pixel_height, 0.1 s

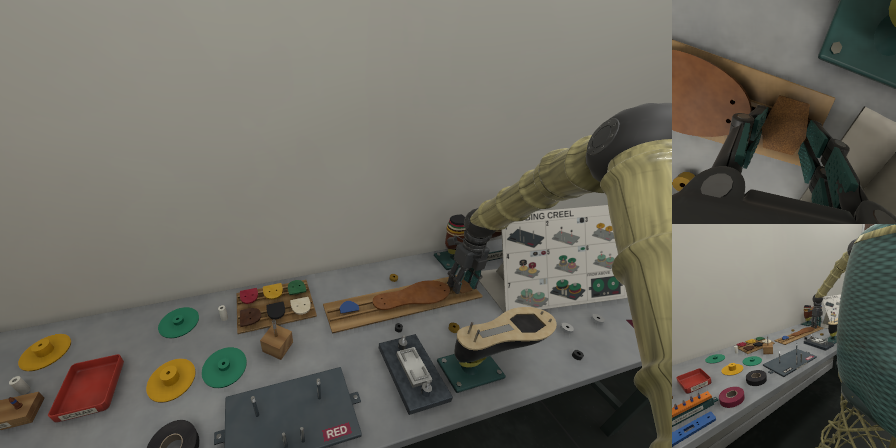R 410 704 734, 0 100 0, 95 0 31, 52. Base. Camera 737, 0 54 84, 100 0 0

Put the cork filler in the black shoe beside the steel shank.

R462281037500500500493 B500500500
